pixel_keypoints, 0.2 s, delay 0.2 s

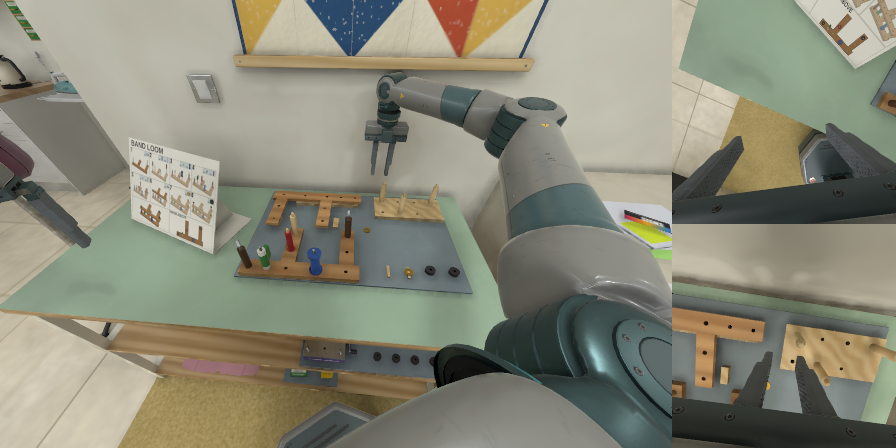R 155 -189 801, -1 73 68, 100 6 -5, 36. L -568 55 425, 0 73 69, 88 -32 34, 128. Base. Head -28 43. Camera 584, 0 -73 -69

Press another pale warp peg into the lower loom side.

R554379543541426539556426539 L137467500 B500500500
